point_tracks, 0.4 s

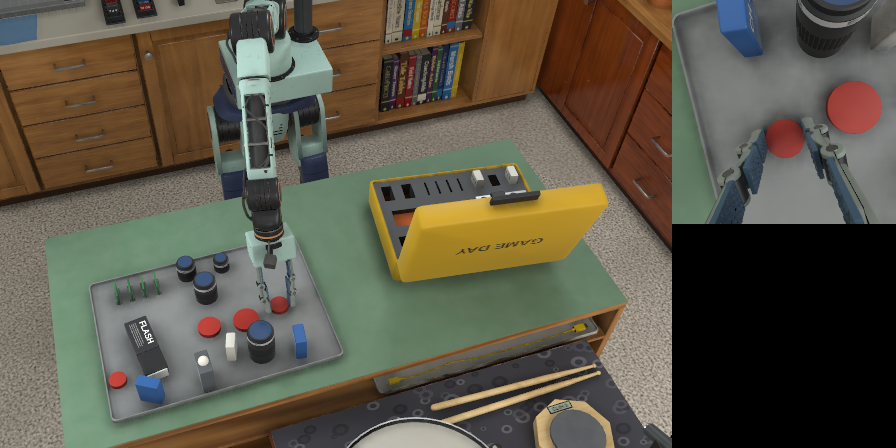R -130 172 1710, 7 83 55, -94 24 -24, 42. Base. Camera 2294, 2 -67 -74
0: (271.7, 255.8, 1.644)
1: (290.9, 295.1, 1.717)
2: (264.5, 302.3, 1.702)
base: (0.000, 0.000, 0.000)

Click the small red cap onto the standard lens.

0: (269.1, 244.1, 1.617)
1: (287.0, 285.0, 1.689)
2: (263.9, 291.2, 1.676)
